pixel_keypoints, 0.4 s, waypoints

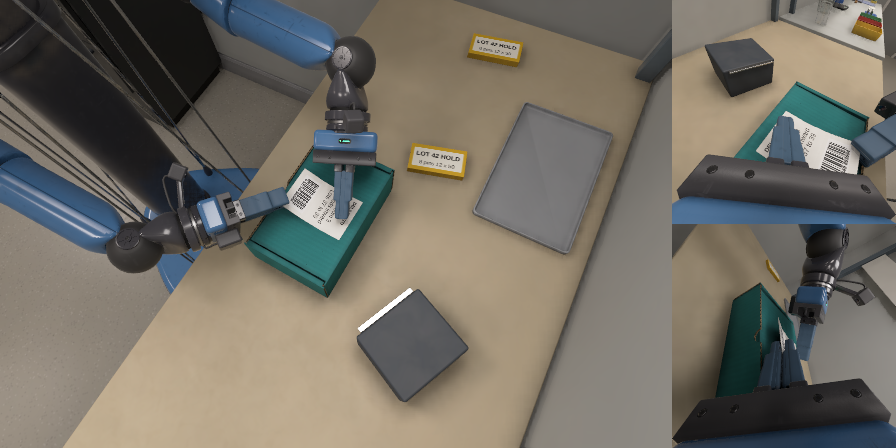R -92 -41 653, 90 -34 29, 23 -20 -95, 6. L 10 -21 642, -5 99 16, -99 -7 11, 0. Base. Camera 679, -7 -38 -92

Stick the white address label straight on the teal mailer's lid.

R355506489429472493430465486 L510366506499480508512481508 B500500500
